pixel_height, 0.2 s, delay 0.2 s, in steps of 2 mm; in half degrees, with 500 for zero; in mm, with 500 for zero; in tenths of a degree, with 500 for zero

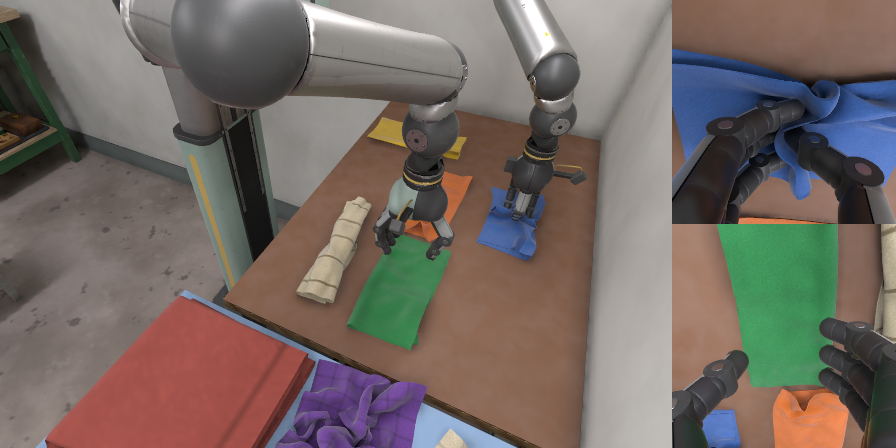R 125 526 481, 0 100 -1, -89 0 45, 56, tips 0 -38 145, 23 36 147, 0 36 146, -23 36 146. L 395 608 654, 2 100 -1, -43 0 -90, 1, tips 0 9 144, 23 5 144, 0 -10 147, -23 0 144. Base. Camera 1429, -1 70 71, 100 2 0

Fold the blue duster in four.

R410244452t500500500i500500500m500500500 L515200424496499491499t500486493i500502499m500511496r500504498 B500500500
